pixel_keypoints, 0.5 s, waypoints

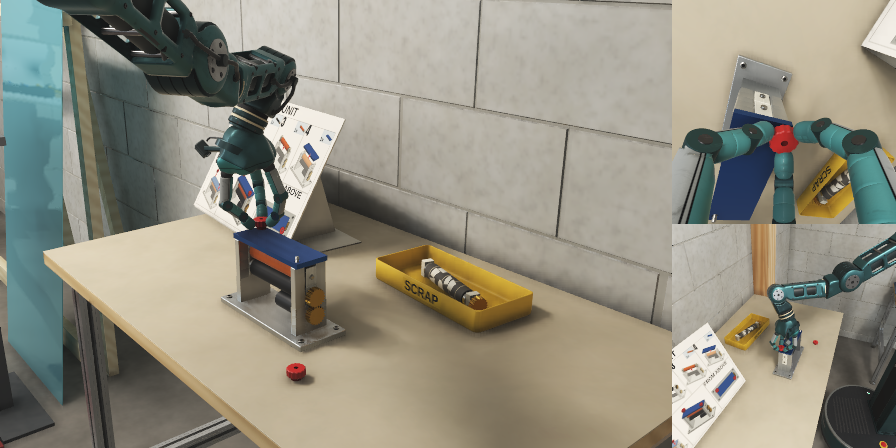R -126 -11 1244, 16 90 41, 86 -33 40, 22, tips 0 -19 151, 16 9 151, -17 10 152. Base. Camera 552, 0 -94 -33

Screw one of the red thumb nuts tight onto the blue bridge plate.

R412384518419489513430490486t500505497i493496496m509495496 B500500500
